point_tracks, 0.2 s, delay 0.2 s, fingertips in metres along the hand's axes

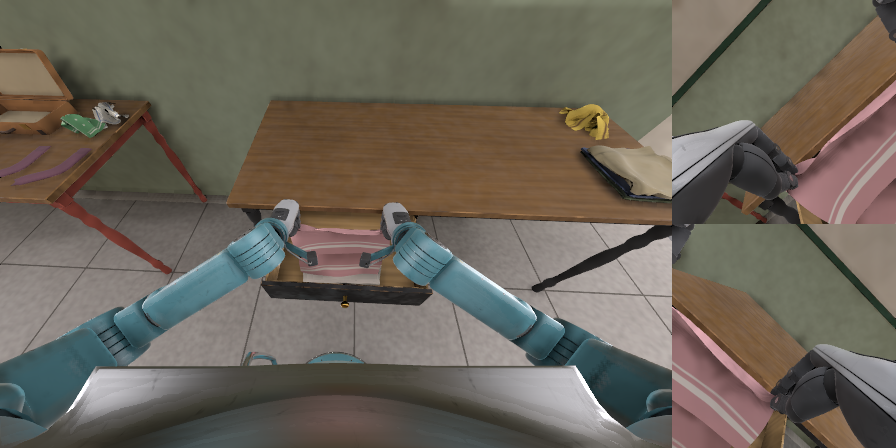R 128 13 575, 1 31 95, 4 -95 31, 0, tips 16 40 124, 22 50 126, 5 39 121. L -106 6 581, 1 31 95, -4 95 -31, 0, tips 14 -37 124, 21 -48 125, 5 -48 124. Base. Head 0 55. Camera 1400, 0 -57 -82
0: (396.4, 211.3, 0.461)
1: (385.0, 232.0, 0.572)
2: (384.8, 224.5, 0.578)
3 thumb: (0.016, 0.040, 0.124)
4 index: (0.022, 0.050, 0.126)
5 middle: (0.005, 0.039, 0.121)
10: (283.5, 207.8, 0.467)
11: (293.7, 228.9, 0.578)
12: (294.5, 221.5, 0.584)
13 thumb: (0.014, -0.037, 0.124)
14 index: (0.021, -0.048, 0.125)
15 middle: (0.005, -0.048, 0.124)
base: (0.000, 0.000, 0.000)
head: (-0.001, 0.960)

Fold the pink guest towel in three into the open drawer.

0: (394.7, 205.1, 0.483)
1: (384.0, 225.2, 0.595)
2: (383.8, 218.0, 0.600)
3 thumb: (0.020, 0.075, 0.104)
4 index: (0.018, 0.023, 0.110)
5 middle: (0.005, 0.037, 0.119)
10: (286.5, 202.1, 0.488)
11: (295.9, 222.6, 0.600)
12: (296.6, 215.5, 0.605)
13 thumb: (0.020, -0.076, 0.103)
14 index: (0.018, -0.023, 0.110)
15 middle: (0.005, -0.037, 0.117)
